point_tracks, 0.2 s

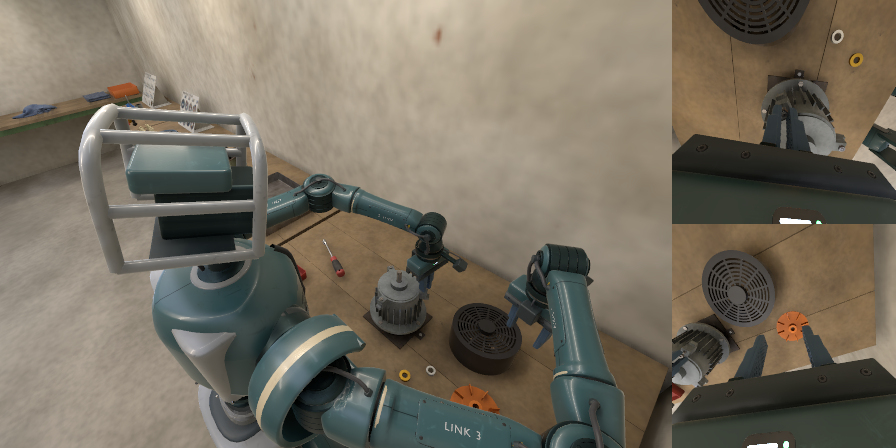R 405 230 650, 9 78 62, 51 50 -70, 50. L 253 175 862, 10 79 61, -83 40 -39, 9. Base. Camera 869, -10 -79 -61
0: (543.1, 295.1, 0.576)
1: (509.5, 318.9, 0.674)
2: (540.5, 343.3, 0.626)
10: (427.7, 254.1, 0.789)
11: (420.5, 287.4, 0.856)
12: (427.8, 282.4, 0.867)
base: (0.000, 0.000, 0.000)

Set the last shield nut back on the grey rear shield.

10: (427.2, 255.3, 0.793)
11: (421.1, 287.5, 0.862)
12: (426.3, 284.1, 0.869)
